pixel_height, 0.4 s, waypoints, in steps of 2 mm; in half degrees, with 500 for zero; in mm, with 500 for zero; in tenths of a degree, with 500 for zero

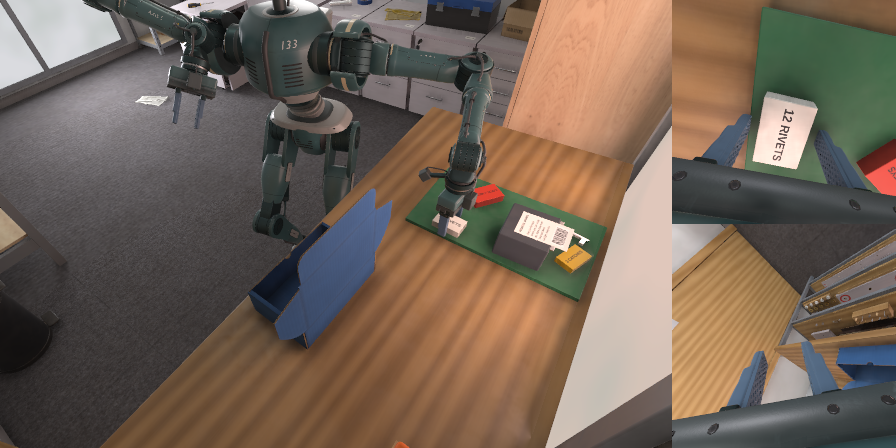R -410 507 837, -24 70 -67, 84 50 23, 40. L 257 740 670, 0 100 -2, 64 1 77, 73. Base. Camera 1587, -4 74 67, 100 6 0

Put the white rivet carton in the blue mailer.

R185120540 L449221424500501500494 B500500500
